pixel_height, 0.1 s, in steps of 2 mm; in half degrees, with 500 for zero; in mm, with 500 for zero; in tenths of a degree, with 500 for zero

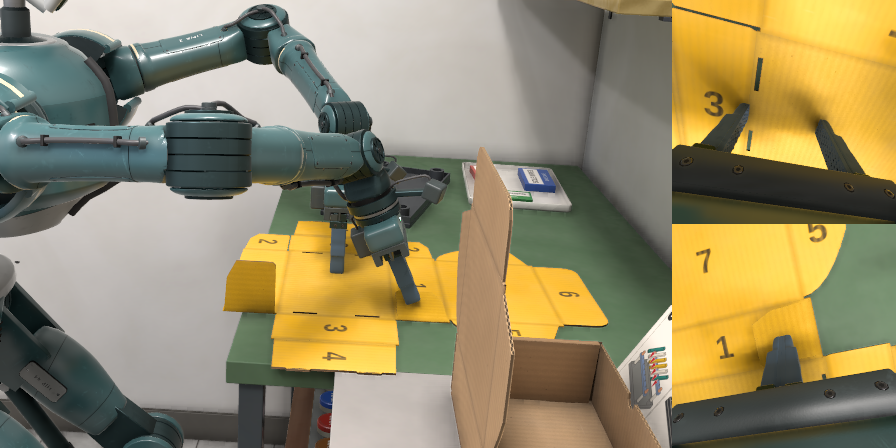R 127 469 1125, 42 91 0, -2 1 -100, 0. L 28 478 1286, 1 100 0, -3 0 -100, 80. Base. Camera 1293, 2 32 95, 100 -5 0

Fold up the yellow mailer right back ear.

R410293412500500501500 L338255406500500501460 B500500500
